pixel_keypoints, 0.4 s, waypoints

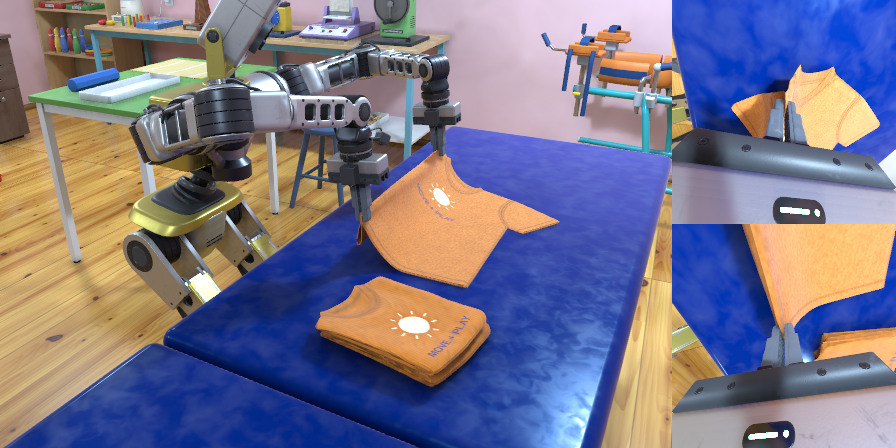R 54 -19 1226, 13 92 38, 87 8 -49, 4. L 263 -187 1571, 12 92 37, 87 8 -49, 4. Base. Camera 615, -1 -90 -43

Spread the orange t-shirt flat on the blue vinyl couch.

R511361486518451482532450479 L593291489607361483596362487 B500500500
